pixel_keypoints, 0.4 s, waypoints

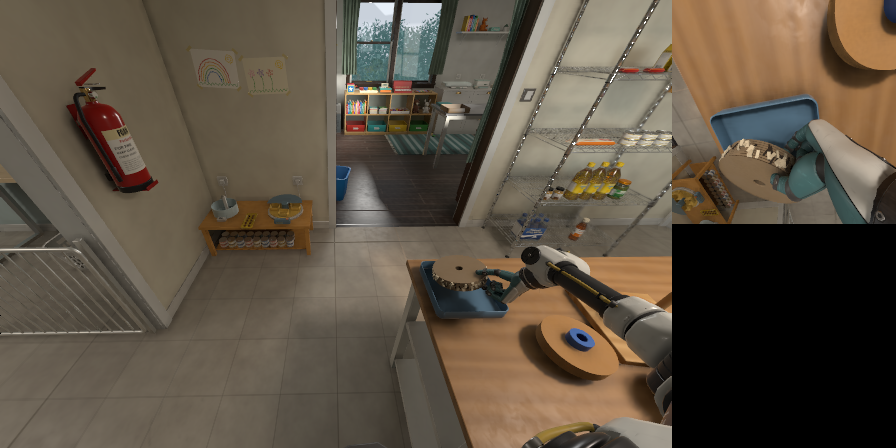R 459 174 774, -59 -11 80, 26 91 31, 15, tips 15 26 124, 15 67 125, 7 45 63, -10 43 56, -22 42 51. Base. Head -20 36. Camera 706, 0 -80 -60

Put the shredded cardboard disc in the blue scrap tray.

R684611529639587528639595522t502517495i502484496m500500500r500500500l500500500 B501500500 E501500
